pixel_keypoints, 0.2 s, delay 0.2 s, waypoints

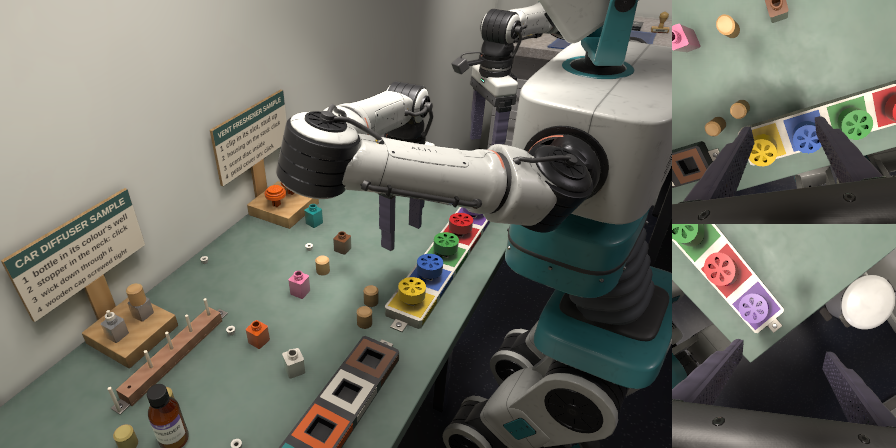R 337 -180 1214, 5 81 58, -18 -56 81, 100. L 125 14 1020, 5 81 58, 66 -46 59, 77. Base. Camera 1538, -5 -82 -58

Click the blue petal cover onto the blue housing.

R654304500 L548408486567471494528515480 B500500500
